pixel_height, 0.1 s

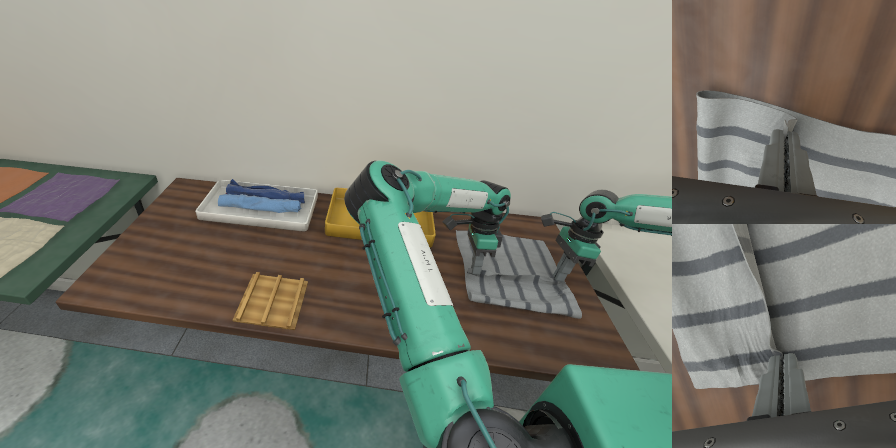R 624 666 648, -11 98 -16, 15 18 97, 2. L 402 665 665, 6 98 -19, 15 18 97, 2. Base. Camera 698, 2 62 78, 100 -4 0

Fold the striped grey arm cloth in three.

R558274029500500500503 L475267030500500500498 B500500500
